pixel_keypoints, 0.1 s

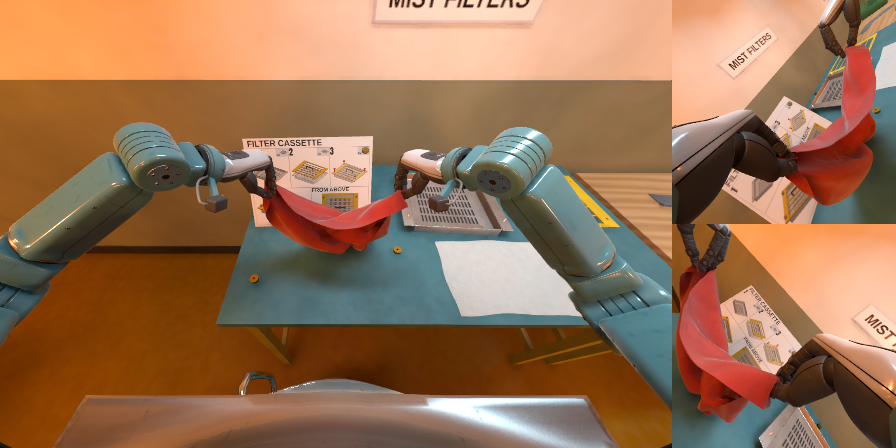R 147 -74 500, -11 45 89, -41 -83 37, 0, tips 15 36 125, 20 52 126, 4 49 127. L -147 -73 500, 14 46 88, -54 78 -32, 0, tips 15 -39 125, 19 -49 125, 5 -47 125. Base. Head 0 50. Camera 638, 0 -64 -77

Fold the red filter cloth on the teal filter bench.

R606361412577435433572423434t502522492i499487495m501491496 L391360411421435433426424433t502480492i501513494m499506497 E499500
